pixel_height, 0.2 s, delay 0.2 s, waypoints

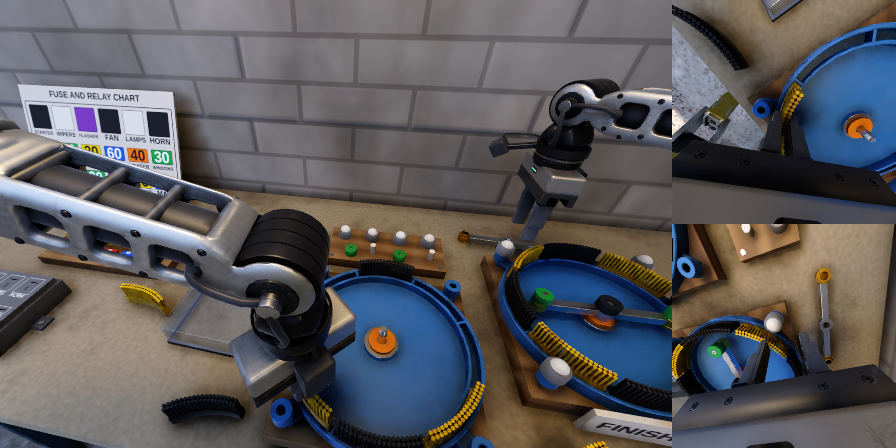R 342 327 405, -2 100 -6, 21 6 98, 42. L -38 361 147, 0 100 0, 82 0 58, 8. Base. Camera 445, 0 63 78, 100 0 0

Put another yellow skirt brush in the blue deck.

R519217083501498499500 L303383085499499500492 B500500500
